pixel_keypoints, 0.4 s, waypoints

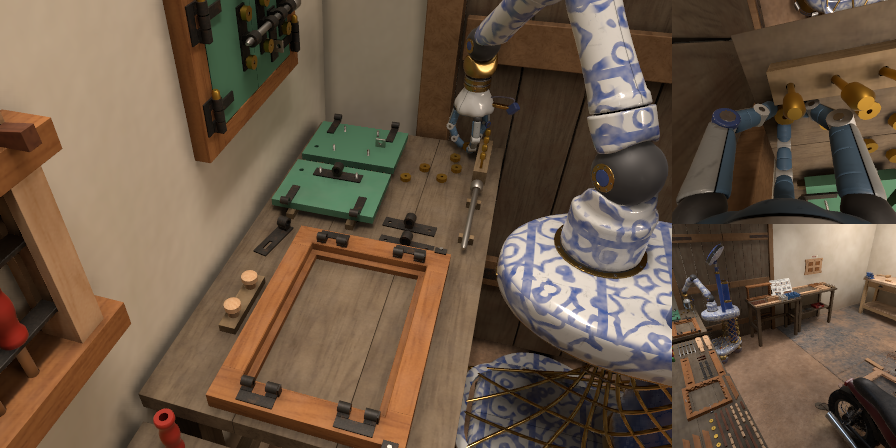R 324 -197 1391, 2 78 63, -84 35 -41, 19, tips 0 -17 146, 16 9 146, -15 9 146. Base. Camera 1557, -1 -77 -64

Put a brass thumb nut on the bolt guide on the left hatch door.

R631277458628346459620350464t500505498i492496497m508495496 B500500500
